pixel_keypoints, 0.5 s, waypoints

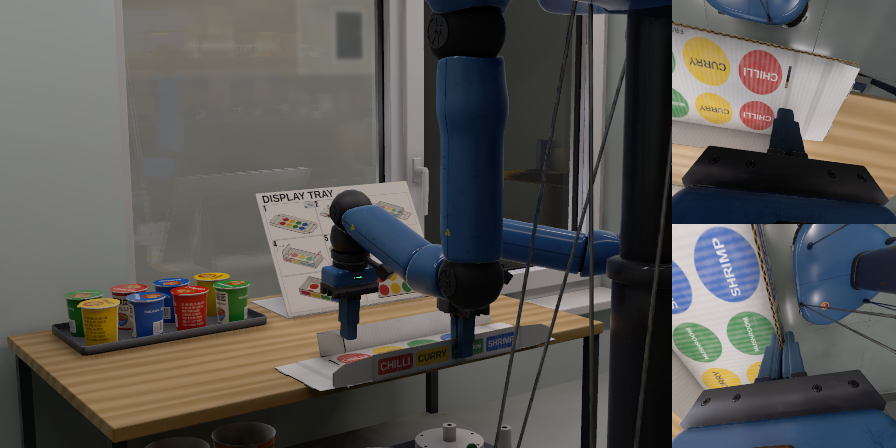R 235 234 1790, 1 99 16, 54 13 -83, 6. L 23 195 1743, -2 98 21, -84 10 -53, 0. Base. Camera 1357, -2 -99 -16

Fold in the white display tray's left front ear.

R625592500621684499628687502 L531588437525692437535688438
